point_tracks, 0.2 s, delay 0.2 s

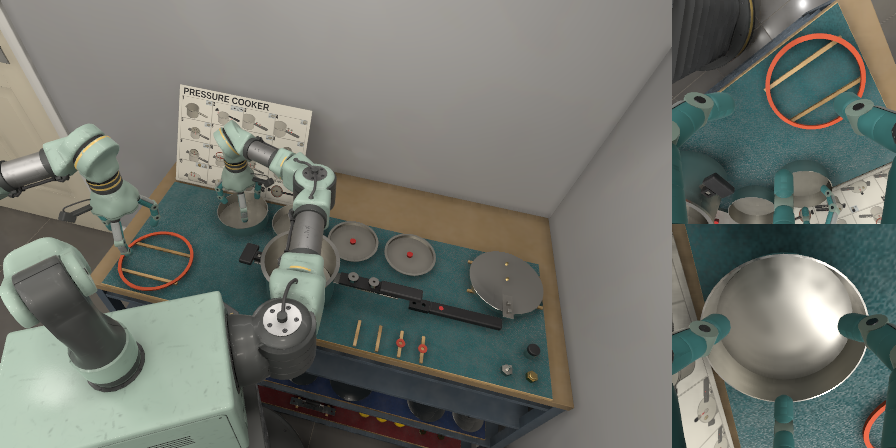R -276 -58 1208, -7 65 76, -70 51 -50, 92, tips 0 -54 147, 47 27 147, -47 27 147. L -461 19 924, -7 64 76, -94 -29 16, 86, tips 0 51 147, 44 -25 146, -44 -26 146. Base. Camera 976, 7 -64 -76
0: (236.7, 173.0, 1.116)
1: (256.2, 194.1, 1.236)
2: (225.2, 212.7, 1.179)
3: (0.000, -0.054, 0.147)
4: (0.047, 0.027, 0.147)
5: (-0.047, 0.027, 0.147)
10: (111.4, 194.2, 0.832)
11: (109.6, 224.4, 0.932)
12: (150.3, 238.3, 0.916)
13: (0.000, 0.051, 0.147)
14: (0.044, -0.025, 0.146)
15: (-0.044, -0.026, 0.146)
base: (0.000, 0.000, 0.000)

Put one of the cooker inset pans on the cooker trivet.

0: (237.5, 180.0, 1.136)
1: (257.3, 199.6, 1.256)
2: (225.4, 219.1, 1.198)
3: (0.000, -0.057, 0.147)
4: (0.049, 0.029, 0.147)
5: (-0.048, 0.028, 0.147)
10: (111.5, 194.2, 0.832)
11: (109.6, 224.4, 0.932)
12: (150.3, 238.3, 0.916)
13: (0.000, 0.052, 0.147)
14: (0.044, -0.026, 0.146)
